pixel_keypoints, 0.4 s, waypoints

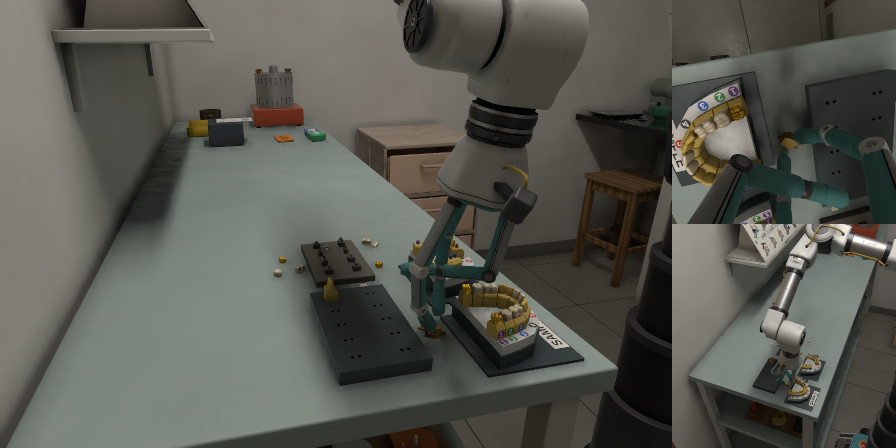R 119 102 527, -14 89 42, -88 -31 36, 47, tips 0 53 154, 16 9 200, -15 9 200. Base. Camera 311, -1 -93 -36

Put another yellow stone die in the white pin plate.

R633511510632669511580637507t500501500i500500500m500501500 B500500500
